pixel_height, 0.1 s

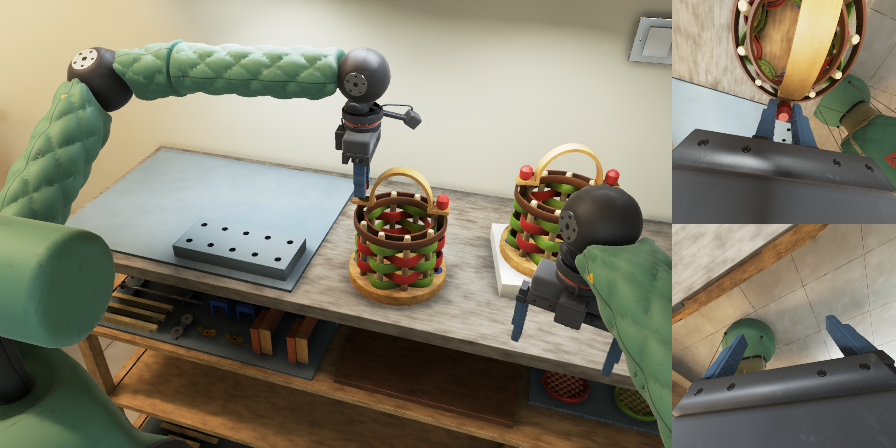R 301 580 540, 0 100 0, 85 0 -53, 110. L 40 525 884, 0 100 0, -24 0 -97, 20. Camera 718, -1 57 82, 100 1 0

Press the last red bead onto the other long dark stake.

R560347138 L360188190500500500480
